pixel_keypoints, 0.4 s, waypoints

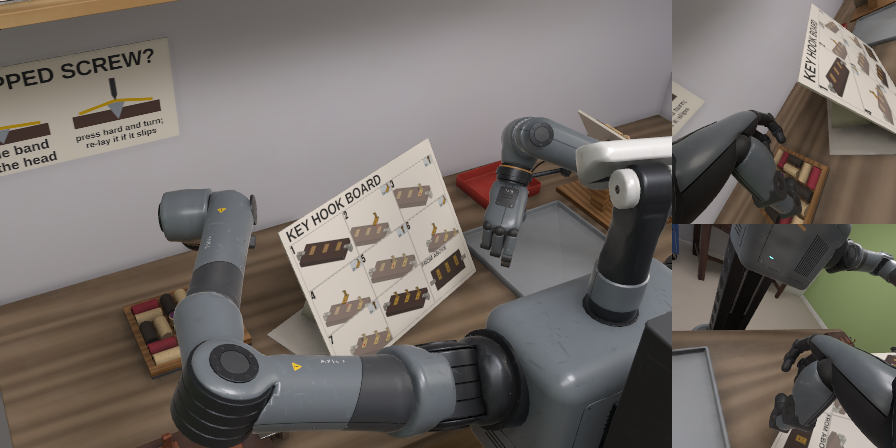R 316 58 1440, 0 80 60, -41 54 -73, 19, tips 17 22 108, 26 71 110, 6 44 75, -13 40 67. L -184 82 1292, -1 80 60, -13 59 -80, 33, tips 17 -13 111, 27 -80 112, 6 -44 75, -13 -40 66. Base. Camera 1793, 1 -80 -60

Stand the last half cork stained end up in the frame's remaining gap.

done
